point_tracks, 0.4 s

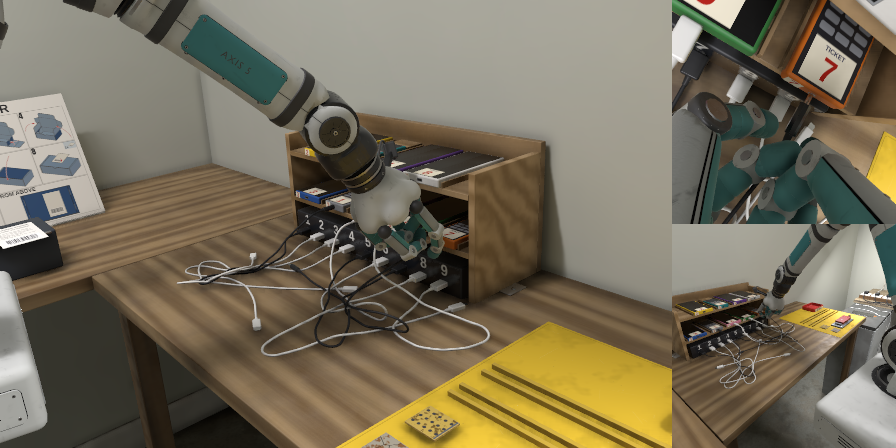R 123 38 968, 54 66 52, 32 41 -85, 20, tips 0 -20 143, -21 7 90, 12 16 147, 13 3 115, 10 -9 116. Base. Camera 459, -7 -94 -34
0: (377.7, 192.7, 0.906)
1: (413.1, 242.8, 0.985)
2: (424.6, 254.9, 0.951)
3: (0.000, -0.020, 0.143)
4: (-0.021, 0.007, 0.090)
5: (0.012, 0.016, 0.147)
6: (0.013, 0.003, 0.115)
7: (0.010, -0.009, 0.116)
base: (0.000, 0.000, 0.000)

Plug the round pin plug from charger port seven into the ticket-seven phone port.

0: (377.5, 192.7, 0.906)
1: (413.8, 243.6, 0.983)
2: (423.7, 254.0, 0.954)
3: (0.000, -0.017, 0.146)
4: (-0.020, 0.006, 0.093)
5: (0.010, 0.013, 0.147)
6: (0.012, -0.002, 0.111)
7: (0.012, -0.005, 0.111)
